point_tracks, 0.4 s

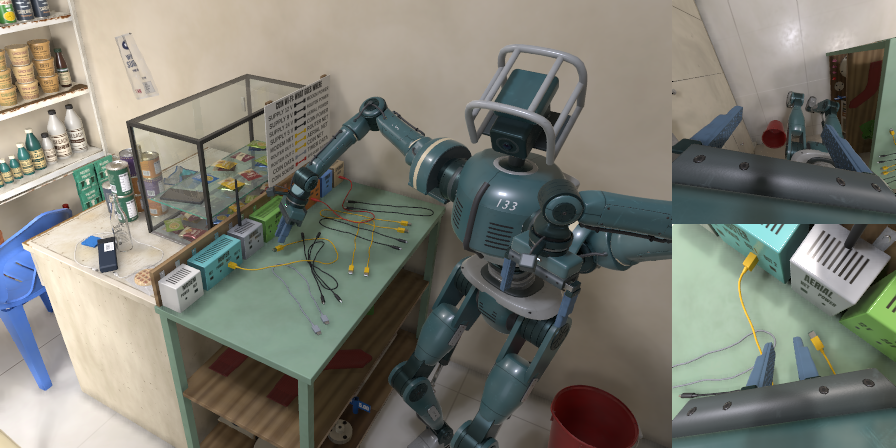R -177 39 1680, -41 84 36, -33 -50 80, 27. L 359 141 964, -2 85 53, -58 -44 69, 110. Base. Camera 1800, 2 -85 -53
0: (293.7, 203.1, 1.636)
1: (281.2, 239.0, 1.661)
2: (277.6, 231.4, 1.698)
10: (546.6, 246.1, 0.900)
11: (503.2, 281.7, 1.008)
12: (562.6, 320.4, 0.919)
base: (0.000, 0.000, 0.000)

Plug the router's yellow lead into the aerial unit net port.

0: (295.2, 194.5, 1.705)
1: (287.5, 231.1, 1.720)
2: (279.6, 225.0, 1.751)
10: (546.4, 245.9, 0.900)
11: (503.1, 281.6, 1.008)
12: (562.4, 320.2, 0.919)
base: (0.000, 0.000, -0.001)
